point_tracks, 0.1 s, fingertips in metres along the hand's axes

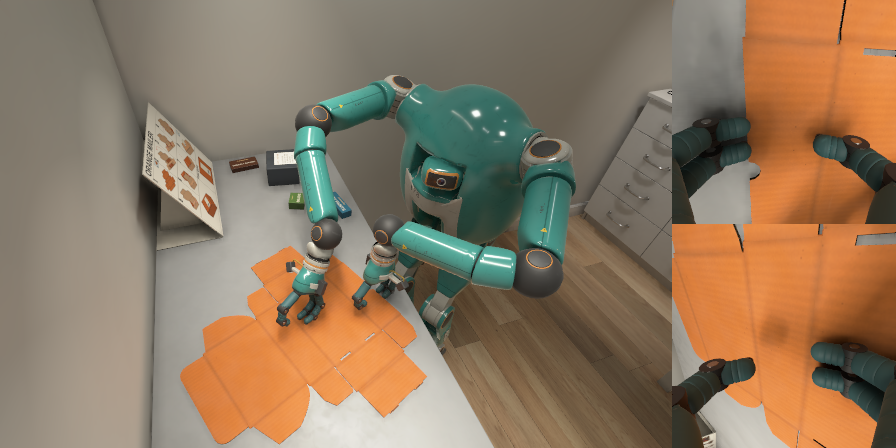R -100 239 929, -34 92 19, 58 4 81, 44, tips 0 -32 130, 12 29 131, -12 30 131. L 94 199 1002, -10 79 61, -76 33 -56, 49, tips 0 32 129, 12 -34 132, -12 -34 132. Base. Camera 831, 2 -74 -68
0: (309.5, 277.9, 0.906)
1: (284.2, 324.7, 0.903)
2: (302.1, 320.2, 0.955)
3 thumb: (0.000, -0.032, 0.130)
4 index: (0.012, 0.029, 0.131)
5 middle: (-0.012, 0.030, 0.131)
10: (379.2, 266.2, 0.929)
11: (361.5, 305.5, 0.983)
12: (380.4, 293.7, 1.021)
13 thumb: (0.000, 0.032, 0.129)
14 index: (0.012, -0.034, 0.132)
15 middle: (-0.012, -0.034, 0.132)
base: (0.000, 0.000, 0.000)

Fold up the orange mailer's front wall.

0: (310.7, 281.5, 0.921)
1: (283.8, 327.9, 0.913)
2: (304.3, 323.0, 0.974)
4 index: (0.012, 0.055, 0.133)
5 middle: (-0.012, 0.031, 0.131)
10: (377.1, 267.2, 0.924)
11: (361.3, 305.4, 0.981)
12: (376.0, 296.3, 1.012)
14 index: (0.012, -0.021, 0.128)
15 middle: (-0.012, -0.022, 0.128)
